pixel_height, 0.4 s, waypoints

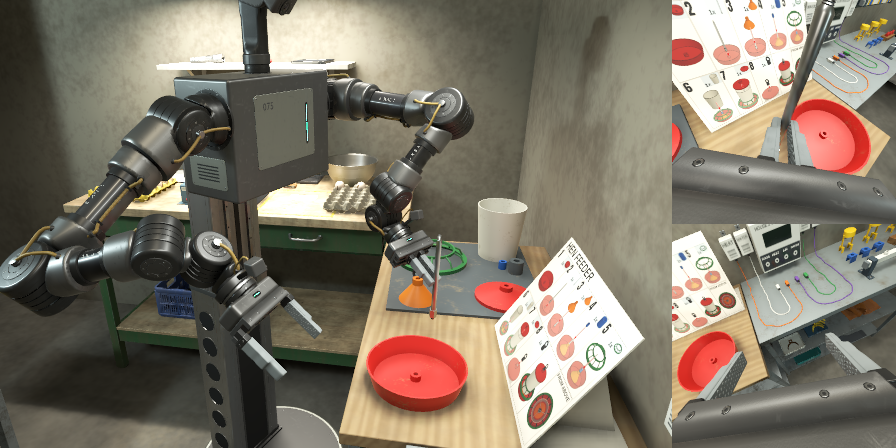R -70 466 652, 71 62 -33, -42 0 -91, 110. L 222 535 1021, 51 52 -68, -83 10 -54, 11. Base. Camera 713, 0 36 93, 100 1 0

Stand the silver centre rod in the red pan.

R295349248500500500500 L417302179482501503496 B500500500
